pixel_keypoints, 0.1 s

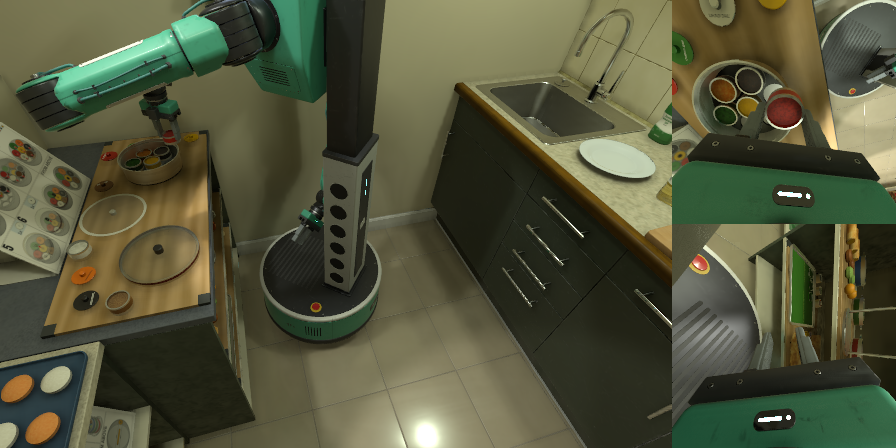R -156 67 1468, -56 83 -6, -46 -37 -81, 34. L -565 -303 1212, -2 70 71, 96 20 -17, 53. Base. Camera 1613, 2 -70 -71

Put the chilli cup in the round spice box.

R478487500 L306324478327376480311372478 B500500500
